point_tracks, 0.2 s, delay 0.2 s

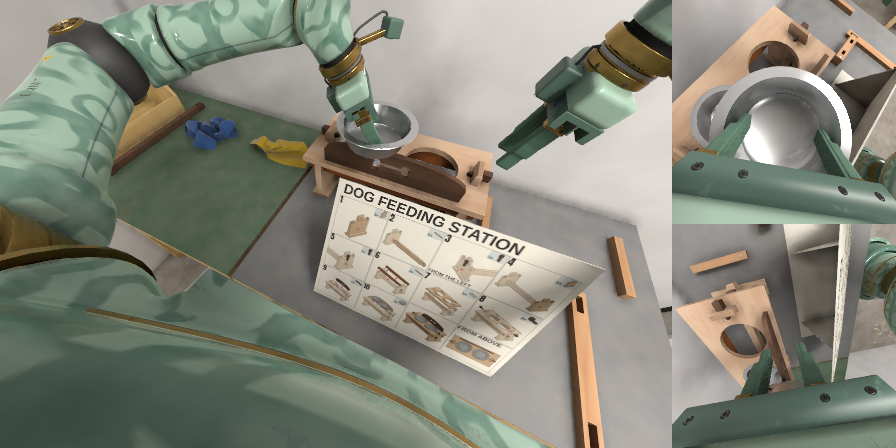R 268 -112 347, -24 42 88, -43 76 -48, 34. L 79 -186 447, 51 47 72, 1 84 -55, 87. Base. Camera 572, 0 -54 -84
0: (609.5, 72.6, 0.242)
1: (508.8, 140.5, 0.360)
2: (507.0, 161.6, 0.334)
10: (346.1, 72.1, 0.360)
11: (377.4, 147.1, 0.418)
12: (371.9, 114.3, 0.477)
base: (0.000, 0.000, 0.000)

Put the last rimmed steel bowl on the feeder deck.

0: (609.5, 72.5, 0.242)
1: (508.8, 140.5, 0.360)
2: (507.0, 161.6, 0.334)
10: (399.2, 66.3, 0.374)
11: (424.2, 139.6, 0.430)
12: (411.2, 107.2, 0.492)
